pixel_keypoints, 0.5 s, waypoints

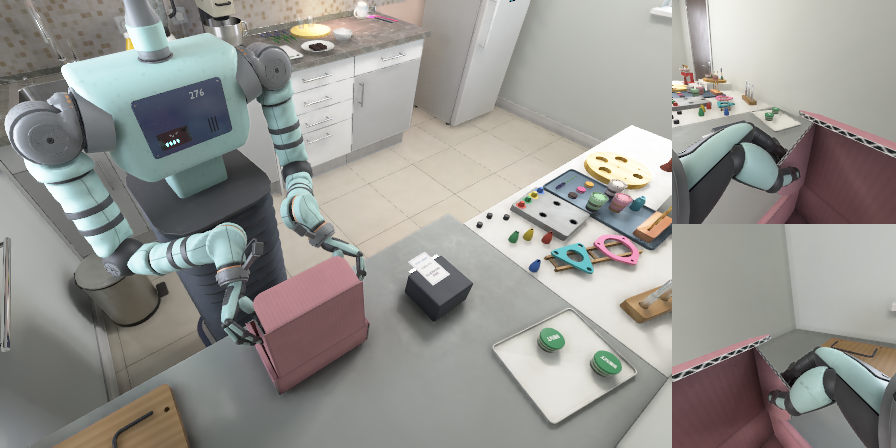R -146 216 655, 69 71 12, -49 59 -64, 0, tips 15 33 104, 18 47 106, 4 44 104. L 33 134 736, 10 98 -15, -99 9 -3, 0, tips 15 -33 104, 18 -46 105, 3 -43 104. Base. Camera 775, 0 -70 -71

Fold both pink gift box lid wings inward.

R379603570426655552420666552t498509497i499490496m500498499 L501515559503592544512591542t501490496i499508497m500501499 B500500500
